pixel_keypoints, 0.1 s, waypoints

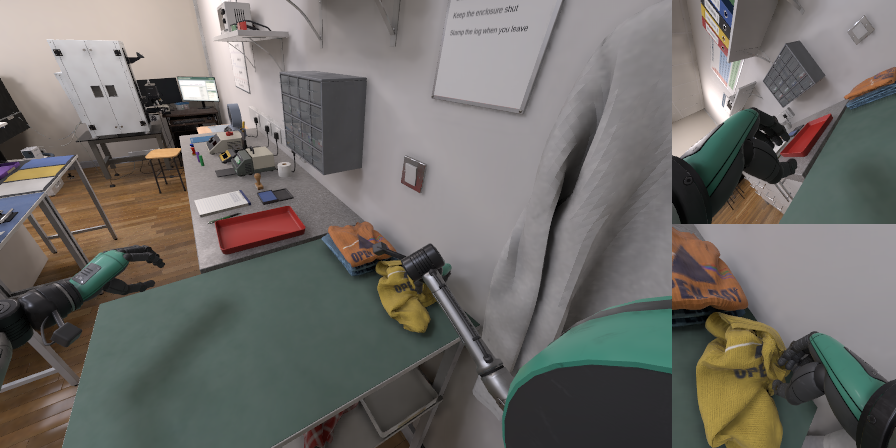R 228 162 718, 8 77 63, 55 -56 62, 24, tips 15 29 124, 21 68 126, 4 69 125, -12 66 122, -28 68 109. L -413 112 610, 29 25 92, -30 94 -17, 30, tips 15 -24 124, 21 -69 125, 4 -70 125, -12 -70 121, -27 -72 109. Base. Head -28 32. Camera 1487, 0 -84 -54

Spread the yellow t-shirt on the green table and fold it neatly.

R590542500582594510586585491t502516495i500491497m500495499r500497500l500498500 L259563499313586500321558499t500500500i500499500m500499500r500500500l500500500 B500500500 E501500
